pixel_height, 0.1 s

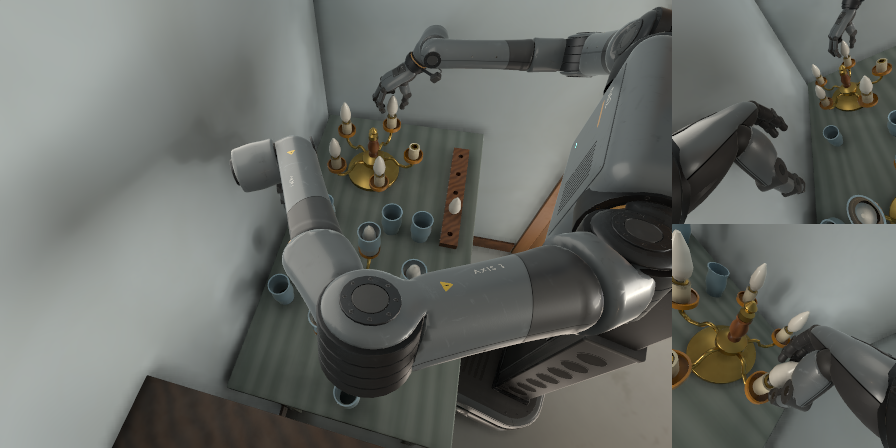R 104 838 919, 0 100 1, -100 0 -3, 42, tips 16 17 124, 26 76 125, 6 76 125, -13 40 66. L -169 654 496, 0 100 0, 19 0 -98, 76, tips 16 0 124, 28 -93 125, 6 -93 125, -13 -40 67. Base. Camera 1018, -7 86 51, 100 8 0

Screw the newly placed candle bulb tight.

R391105180500503500481t500511500i499489500m500490500r500500500 L283184364500500500499t500500500i500500500m500501500r500500500 B500500500
